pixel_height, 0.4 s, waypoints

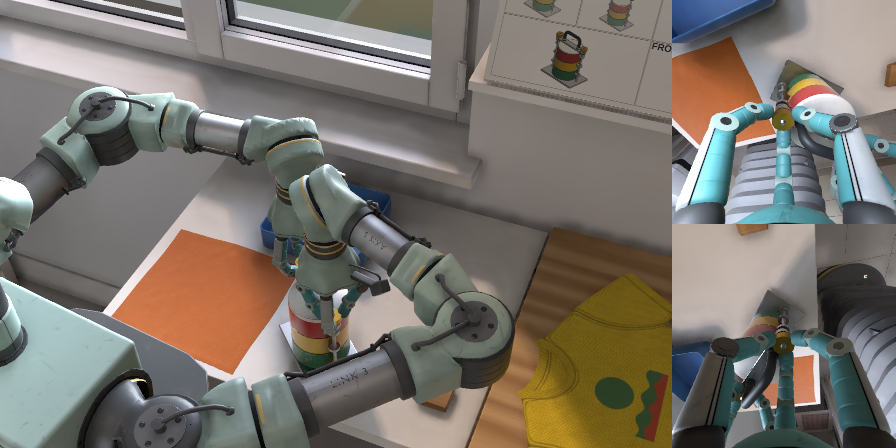R -50 1048 868, 0 100 0, -90 0 -43, 18, tips 0 -18 146, 16 8 146, -11 10 145. L -95 1047 978, 0 100 0, 98 0 -21, 24, tips 0 19 147, 20 -10 147, -16 -10 146. Base. Camera 1205, -3 70 71, 100 4 0

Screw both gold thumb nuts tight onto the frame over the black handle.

R331314157500501500485t501520489i478487486m513479488 L303261158500436500509t500505500i503499500m495497500 B500500500
